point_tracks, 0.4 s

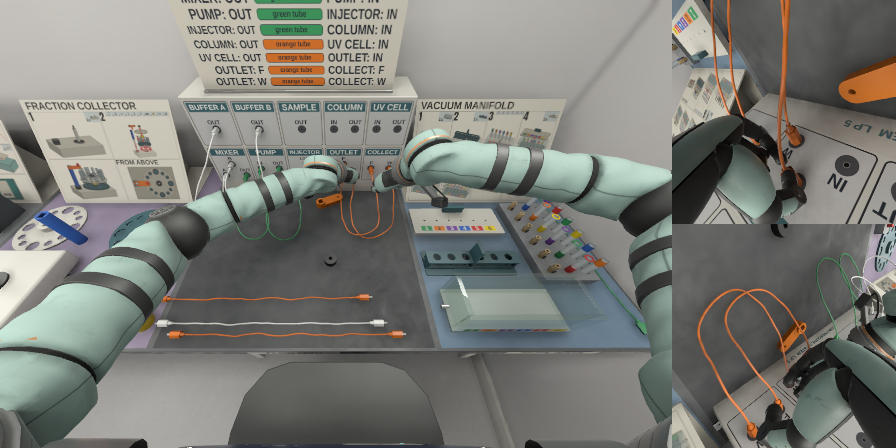R 143 -101 569, 40 -14 91, -89 19 42, 14, tips 14 21 91, 14 58 92, 6 37 62. L 23 -169 678, -14 -54 83, -91 -26 -33, 3, tips 16 -29 88, 16 -51 89, 5 -38 53. Base. Head 0 46. Camera 1392, 0 -62 -78
0: (381.6, 182.1, 0.460)
1: (398.2, 181.3, 0.561)
2: (384.8, 184.9, 0.576)
3: (0.014, 0.021, 0.091)
4: (0.014, 0.058, 0.092)
5: (0.006, 0.037, 0.062)
10: (350.4, 182.8, 0.579)
11: (339.0, 165.8, 0.675)
12: (345.8, 168.4, 0.682)
13: (0.016, -0.029, 0.088)
14: (0.016, -0.051, 0.089)
15: (0.005, -0.038, 0.053)
base: (0.000, 0.000, 0.000)
head: (0.001, 0.802)

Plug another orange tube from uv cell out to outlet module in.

0: (373.7, 191.9, 0.460)
1: (397.6, 192.3, 0.555)
2: (384.2, 193.4, 0.572)
3: (0.015, 0.020, 0.091)
4: (0.014, 0.057, 0.092)
10: (351.6, 185.8, 0.529)
11: (335.7, 168.4, 0.625)
12: (346.3, 172.2, 0.636)
13: (0.014, -0.021, 0.090)
14: (0.015, -0.057, 0.091)
15: (0.005, -0.037, 0.059)
